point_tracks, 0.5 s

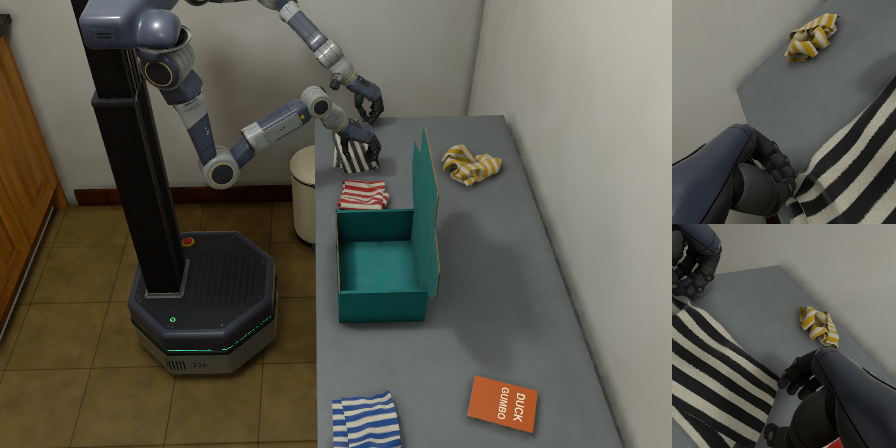R 64 -196 1926, 4 72 70, 97 -18 13, 42, tips 15 18 125, 21 76 126, 4 76 125, -13 76 122, -27 78 110. L 99 -327 2102, 4 73 69, -99 -5 11, 0, tips 16 -43 122, 20 -57 125, 4 -57 124, -12 -53 121, -28 -55 109. Base. Camera 2044, 0 -72 -69
0: (357.2, 118.6, 1.842)
1: (347.1, 155.4, 1.922)
2: (368.6, 151.7, 1.930)
3: (0.015, 0.018, 0.125)
4: (0.021, 0.076, 0.126)
5: (0.004, 0.076, 0.125)
6: (-0.013, 0.076, 0.122)
7: (-0.027, 0.078, 0.110)
10: (366.9, 83.1, 2.019)
11: (363.9, 116.8, 2.103)
12: (370.4, 117.0, 2.101)
13: (0.016, -0.043, 0.122)
14: (0.020, -0.057, 0.125)
15: (0.004, -0.057, 0.124)
16: (-0.012, -0.053, 0.121)
17: (-0.028, -0.055, 0.109)
base: (0.000, 0.000, 0.000)

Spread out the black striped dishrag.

0: (353.7, 121.5, 1.845)
1: (343.7, 158.3, 1.924)
2: (365.2, 154.5, 1.933)
3: (0.015, 0.019, 0.125)
4: (0.021, 0.075, 0.125)
7: (-0.027, 0.079, 0.110)
13: (0.016, -0.051, 0.119)
14: (0.020, -0.050, 0.123)
15: (0.004, -0.056, 0.124)
